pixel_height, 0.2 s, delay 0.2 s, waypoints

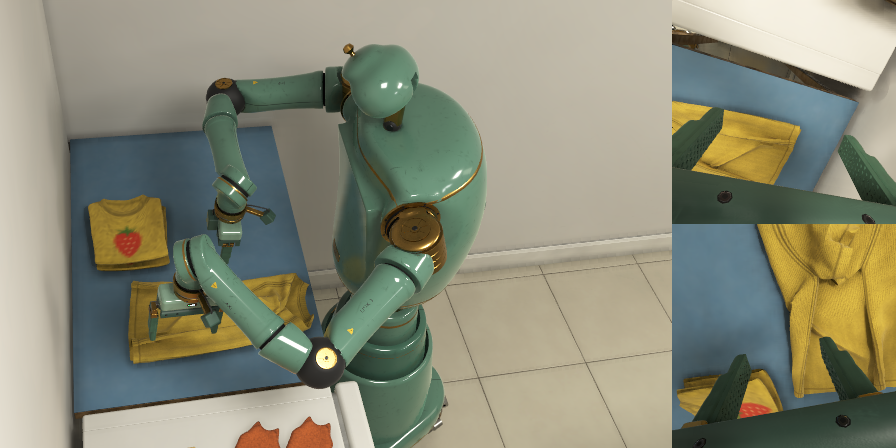R -115 1464 1266, -12 99 7, 17 9 -98, 66. L -165 1380 970, -13 99 -5, -94 -14 -30, 110. Base. Camera 1620, 7 73 68, 100 -10 0

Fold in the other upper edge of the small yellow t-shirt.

R204228164497504500514 L183329240 B500500500
